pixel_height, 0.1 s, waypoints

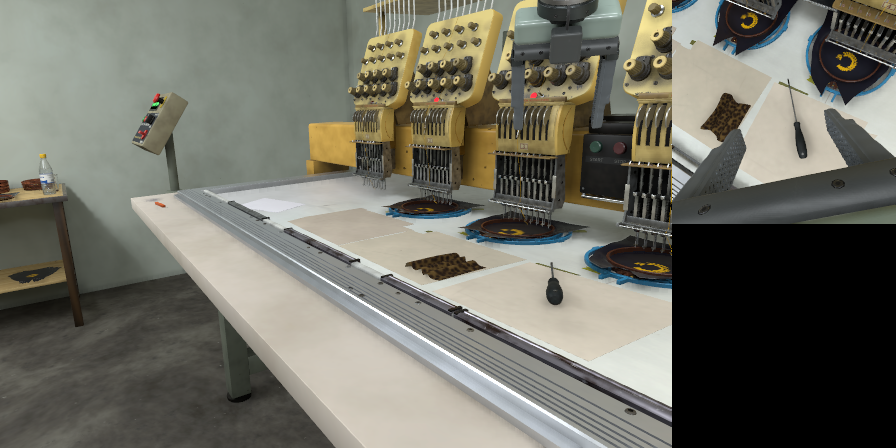R 296 33 684, 18 86 48, 94 0 -35, 85. Camera 295, -1 24 97, 100 5 0

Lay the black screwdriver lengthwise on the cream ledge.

R554139232500499499500
